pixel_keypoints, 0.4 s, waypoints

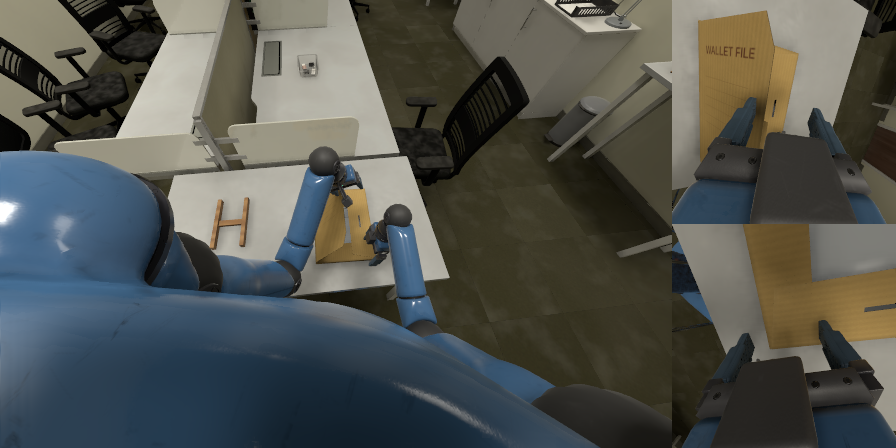R 126 96 818, -22 52 83, -11 -86 51, 94. L 41 -122 761, 31 13 94, 93 -24 -27, 76. Base. Camera 808, 0 -47 -88

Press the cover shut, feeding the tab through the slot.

R549514508538563498532516507 L517433592536453577511462568 B500500500
